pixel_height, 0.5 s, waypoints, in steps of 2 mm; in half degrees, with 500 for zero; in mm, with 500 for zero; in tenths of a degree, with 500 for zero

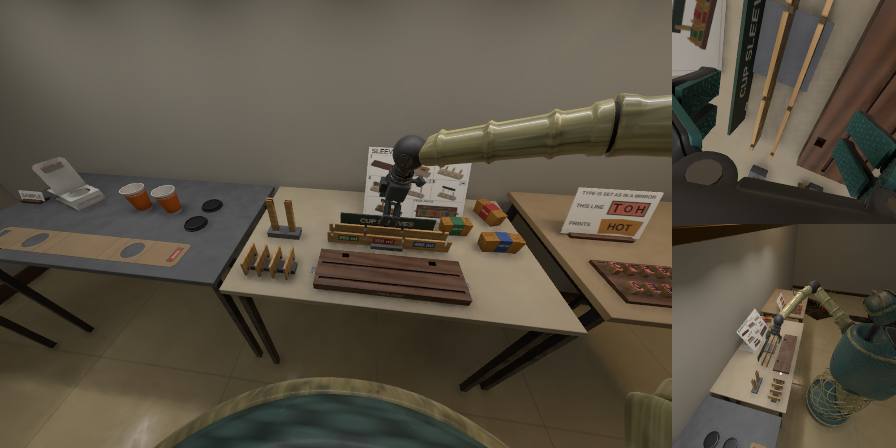R 170 462 597, -8 97 23, -12 22 -97, 112. Base. Camera 1444, 0 66 75, 100 0 0

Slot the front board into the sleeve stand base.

R391210488496501493500 B500500500
